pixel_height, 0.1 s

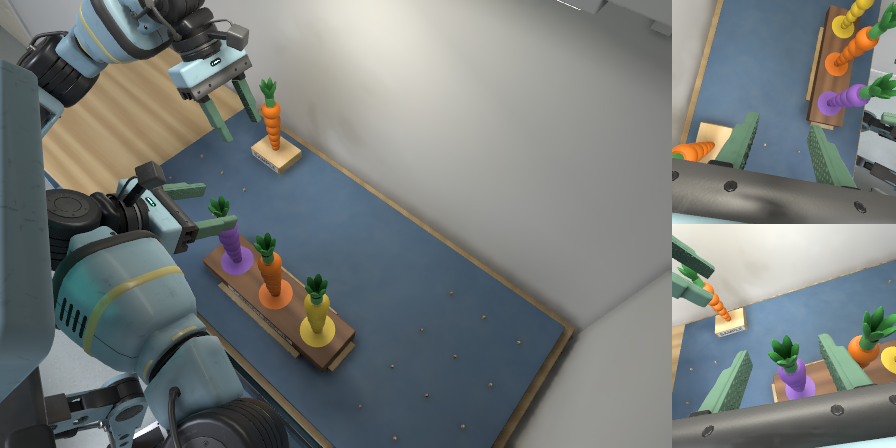R -171 550 387, 60 56 57, 69 0 -73, 70. L -145 530 538, 35 88 -32, -66 -1 -75, 52. Base. Camera 774, 2 84 55, 100 -3 0

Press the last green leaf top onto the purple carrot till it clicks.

R210196259502492499500 L239123244 B500500500
